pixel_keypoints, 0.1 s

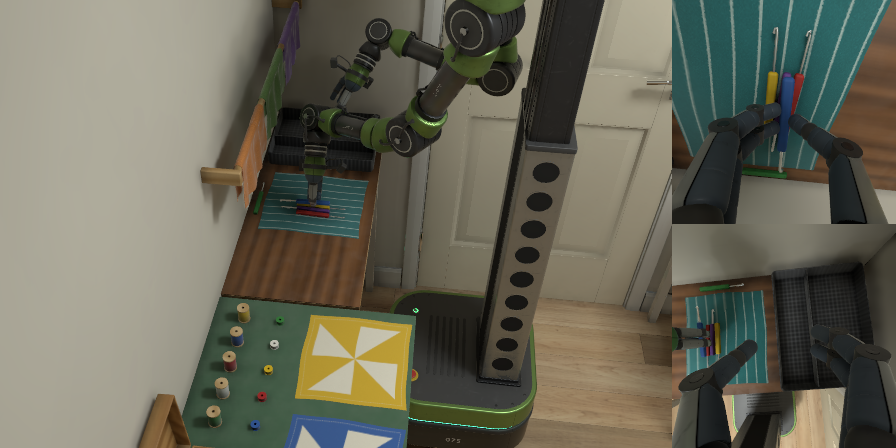R -1 -339 2278, -50 59 64, 13 -67 73, 59, tips 0 -39 145, 12 37 147, -12 37 147. L -62 -70 2225, -4 73 68, -7 68 -73, 8, tips 0 13 145, 12 -11 147, -12 -11 147. Base. Camera 1506, 0 -74 -68

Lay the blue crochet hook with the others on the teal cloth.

R520277500497334499500309501t500500500i500501500m500501500 L477413509476466510477459507t500490496i500508497m500509496 B500500500
